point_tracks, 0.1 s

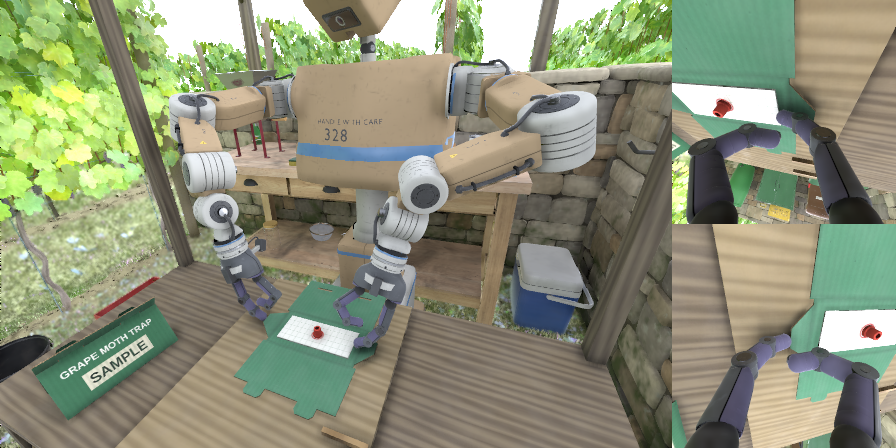R -155 188 645, 28 90 33, 87 -10 -48, 0, tips 0 0 146, 0 11 108. L 42 212 564, -30 94 18, 89 34 -31, 0, tips 0 -1 146, 0 -11 108. Base. Camera 469, -6 -90 -43
0: (238.7, 263.4, 0.605)
1: (257.2, 312.6, 0.649)
2: (264.4, 313.0, 0.640)
3: (0.000, 0.000, 0.146)
4: (0.000, 0.011, 0.108)
10: (379.2, 279.8, 0.543)
11: (362.8, 341.6, 0.561)
12: (352.8, 336.5, 0.568)
13: (0.000, -0.001, 0.146)
14: (0.000, -0.011, 0.108)
base: (0.000, 0.000, 0.000)

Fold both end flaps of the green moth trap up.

0: (238.6, 262.8, 0.604)
1: (256.6, 311.9, 0.649)
2: (263.9, 312.3, 0.640)
3: (0.000, 0.001, 0.146)
4: (0.000, 0.012, 0.109)
10: (379.5, 277.2, 0.541)
11: (362.9, 339.3, 0.559)
12: (352.9, 334.3, 0.565)
13: (0.000, 0.000, 0.146)
14: (0.000, -0.012, 0.109)
